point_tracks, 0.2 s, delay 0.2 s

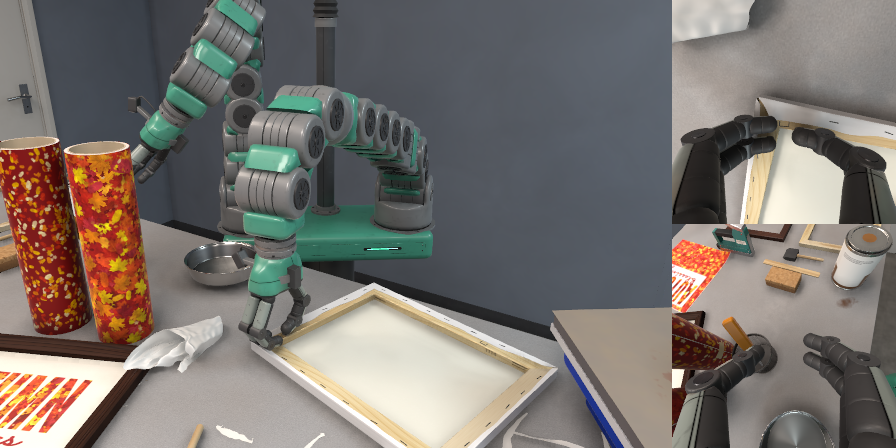R -388 -90 988, -64 68 34, 16 -32 93, 43, tips 0 -30 146, 12 29 147, -12 29 147. L -88 176 805, -1 93 36, 60 -29 74, 14, tips 0 16 130, 12 -15 131, -12 -15 131. Camera 477, 1 -93 -36
0: (163.9, 128.2, 0.947)
1: (121.3, 179.5, 0.959)
2: (138.6, 171.6, 1.017)
3: (0.000, -0.030, 0.146)
4: (0.012, 0.029, 0.147)
5: (-0.012, 0.029, 0.147)
10: (275.5, 267.2, 0.761)
11: (285.7, 332.3, 0.817)
12: (270.5, 342.3, 0.792)
13: (0.000, 0.016, 0.130)
14: (0.012, -0.015, 0.131)
15: (-0.012, -0.015, 0.131)

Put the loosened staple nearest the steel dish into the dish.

0: (129.1, 103.6, 0.957)
1: (105.8, 163.3, 0.988)
2: (132.4, 157.4, 1.040)
3: (0.000, -0.031, 0.146)
10: (275.5, 270.1, 0.762)
11: (285.8, 334.9, 0.819)
12: (270.5, 345.1, 0.793)
15: (-0.012, -0.016, 0.131)
